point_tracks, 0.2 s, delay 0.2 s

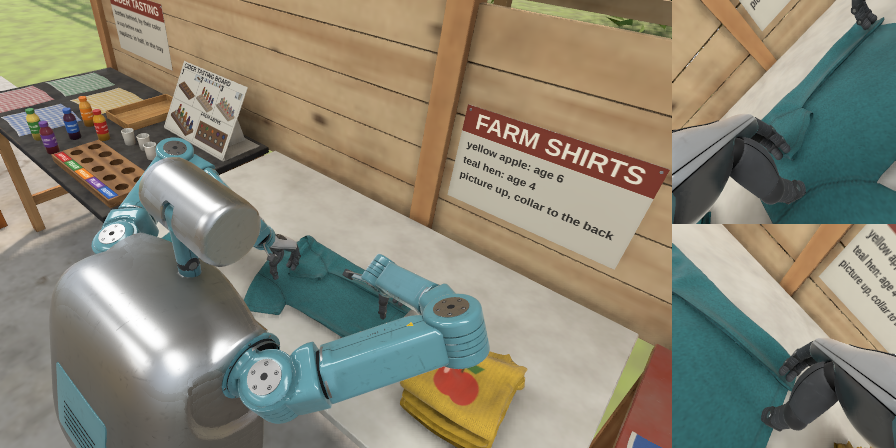R 140 214 1177, -6 81 59, 62 -44 66, 51, tips 15 14 124, 21 80 125, 4 80 125. L -144 128 1267, -7 82 57, -65 40 -65, 45, tips 15 -17 124, 21 -77 125, 4 -77 125. Base. Camera 906, 4 -80 -60
0: (395.6, 271.3, 1.106)
1: (381.8, 313.8, 1.154)
2: (396.7, 298.4, 1.200)
3: (0.015, 0.014, 0.124)
4: (0.021, 0.080, 0.125)
5: (0.004, 0.080, 0.125)
10: (283.4, 234.5, 1.198)
11: (274.4, 274.6, 1.246)
12: (291.3, 263.8, 1.288)
13: (0.015, -0.017, 0.124)
14: (0.021, -0.077, 0.125)
15: (0.004, -0.077, 0.125)
base: (0.000, 0.000, 0.000)

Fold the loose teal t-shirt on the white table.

0: (392.7, 263.5, 1.090)
1: (380.6, 305.9, 1.144)
2: (396.7, 288.3, 1.190)
3: (0.016, 0.012, 0.124)
4: (0.021, 0.082, 0.125)
5: (0.004, 0.082, 0.125)
10: (284.4, 227.2, 1.183)
11: (276.2, 267.7, 1.234)
12: (293.6, 256.5, 1.274)
14: (0.021, -0.076, 0.125)
15: (0.004, -0.076, 0.125)
